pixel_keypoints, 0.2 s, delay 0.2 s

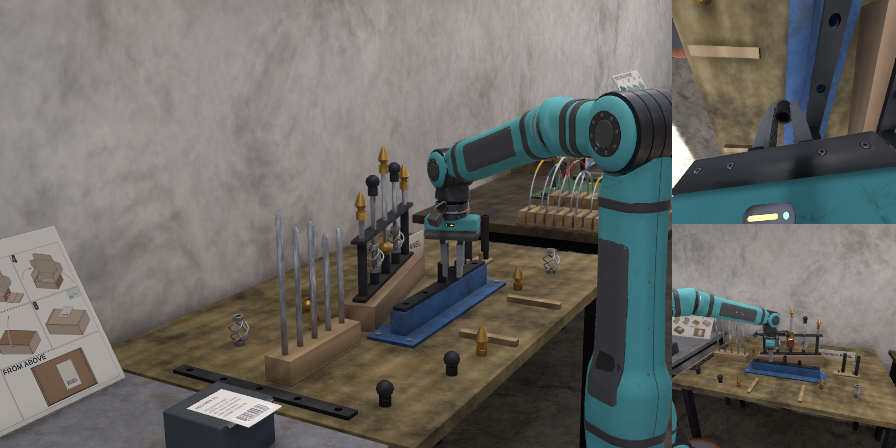R 250 100 1837, 4 97 23, -95 -3 32, 19. Base. Camera 1410, -3 -97 -23

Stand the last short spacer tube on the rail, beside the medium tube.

R586493511591574512582574509 B500500500
